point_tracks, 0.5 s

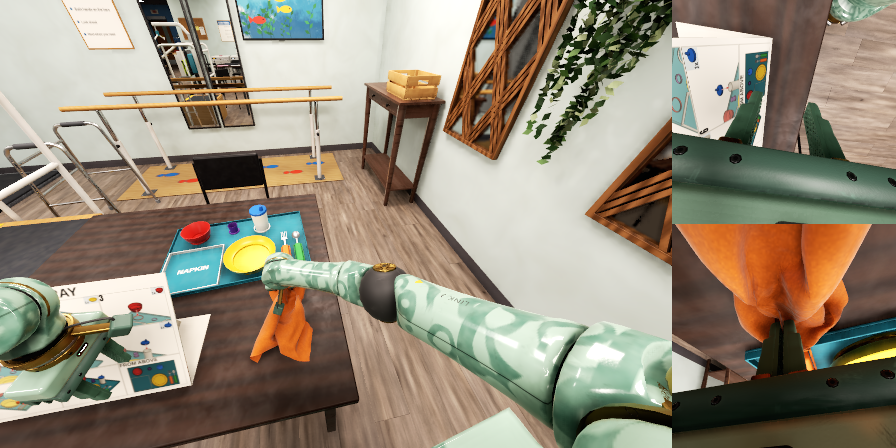R -154 204 747, -6 42 91, -99 12 -12, 2. L -399 268 398, 0 76 65, 10 64 -76, 46. Base. Head -18 40. Camera 677, 0 -77 -64
0: (283.5, 277.0, 0.638)
1: (292.1, 283.5, 0.748)
2: (285.4, 284.6, 0.746)
10: (56.4, 346.3, 0.320)
11: (97.1, 396.9, 0.373)
12: (122.0, 353.7, 0.423)
base: (0.000, 0.000, 0.000)
head: (-0.318, 0.698)

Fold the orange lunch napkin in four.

0: (282.3, 275.2, 0.627)
1: (297.0, 281.2, 0.739)
2: (278.5, 284.0, 0.732)
10: (82.7, 343.6, 0.338)
11: (111.9, 391.5, 0.391)
12: (145.5, 351.8, 0.439)
